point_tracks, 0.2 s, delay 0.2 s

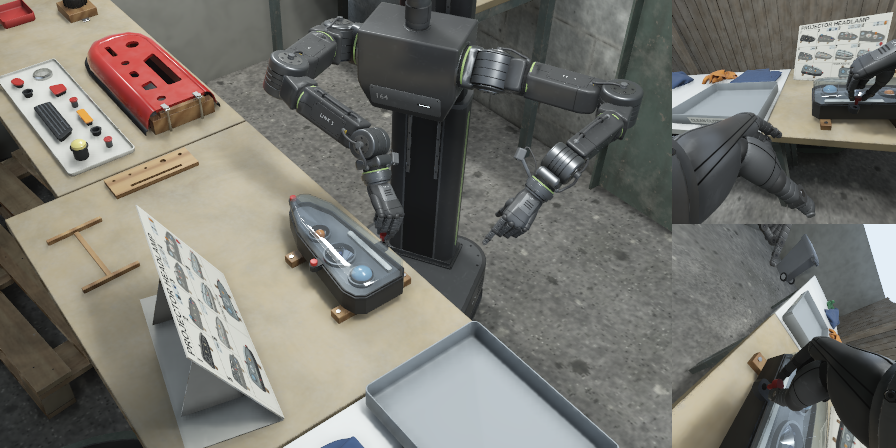R 107 21 1777, -18 83 53, 58 52 -62, 5, tips 13 26 105, 13 50 106, 5 37 57, -8 35 50, -18 33 46. L 342 8 1760, -48 48 74, 42 -61 67, 60, tips 13 11 103, 13 -87 104, 5 -37 62, -8 -33 56, -18 -32 50. Base. Camera 1311, -3 -74 -67
0: (395.8, 186.1, 1.714)
1: (380.1, 229.6, 1.785)
2: (387.2, 235.6, 1.769)
3: (0.013, 0.026, 0.105)
4: (0.013, 0.050, 0.106)
5: (0.005, 0.037, 0.057)
6: (-0.008, 0.035, 0.050)
7: (-0.018, 0.033, 0.046)
10: (527.8, 199.2, 1.671)
11: (497.0, 215.5, 1.787)
12: (486.4, 238.2, 1.733)
13: (0.013, 0.011, 0.103)
14: (0.013, -0.087, 0.104)
15: (0.005, -0.037, 0.062)
16: (-0.008, -0.033, 0.056)
17: (-0.018, -0.032, 0.050)
base: (0.000, 0.000, 0.000)

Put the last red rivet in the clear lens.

0: (396.0, 188.4, 1.721)
1: (380.8, 232.8, 1.789)
2: (386.4, 237.5, 1.776)
3: (0.013, 0.032, 0.103)
4: (0.014, 0.044, 0.104)
7: (-0.018, 0.034, 0.045)
10: (527.8, 199.1, 1.672)
11: (497.0, 215.5, 1.787)
12: (486.4, 238.1, 1.733)
14: (0.013, -0.089, 0.104)
16: (-0.009, -0.034, 0.056)
